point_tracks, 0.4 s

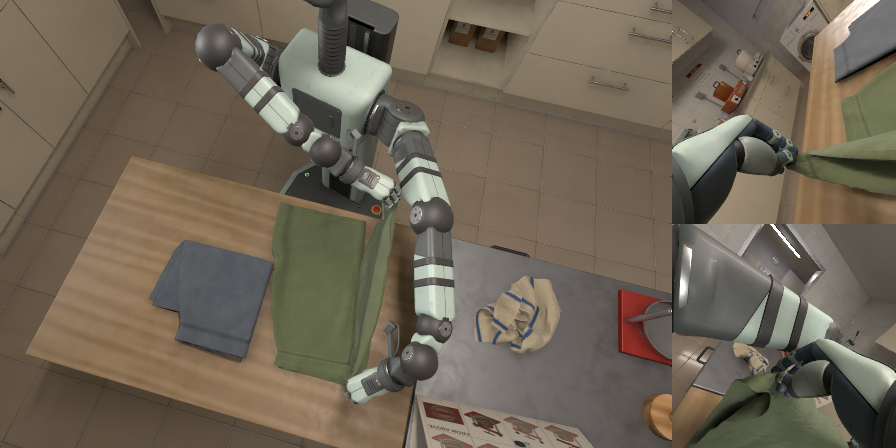R 132 -62 951, 44 41 80, 73 35 -58, 0, tips 12 46 100, 20 50 107, 4 33 99, -11 39 102. L 42 362 898, -15 44 89, 89 -34 32, 0, tips 12 -40 102, 18 -44 106, 4 -42 105, -10 -38 102. Base. Camera 1142, 3 -38 -93
0: (372.2, 170.7, 0.855)
1: (387.2, 195.5, 0.957)
2: (394.1, 198.1, 0.945)
3: (0.012, 0.046, 0.100)
4: (0.020, 0.050, 0.107)
5: (0.004, 0.033, 0.099)
6: (-0.011, 0.039, 0.102)
10: (365.4, 379.7, 0.791)
11: (357.8, 382.8, 0.901)
12: (350.0, 387.0, 0.895)
13: (0.012, -0.040, 0.102)
14: (0.018, -0.044, 0.106)
15: (0.004, -0.042, 0.105)
16: (-0.010, -0.038, 0.102)
base: (0.000, 0.000, 0.000)

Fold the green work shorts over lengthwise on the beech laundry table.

0: (372.2, 170.5, 0.855)
1: (387.3, 195.3, 0.957)
2: (394.2, 197.9, 0.945)
3: (0.019, 0.074, 0.078)
4: (0.016, 0.019, 0.090)
5: (0.004, 0.034, 0.099)
10: (365.3, 379.7, 0.791)
11: (357.7, 382.9, 0.901)
12: (349.9, 387.0, 0.894)
13: (0.019, -0.075, 0.076)
14: (0.015, -0.018, 0.090)
15: (0.004, -0.030, 0.097)
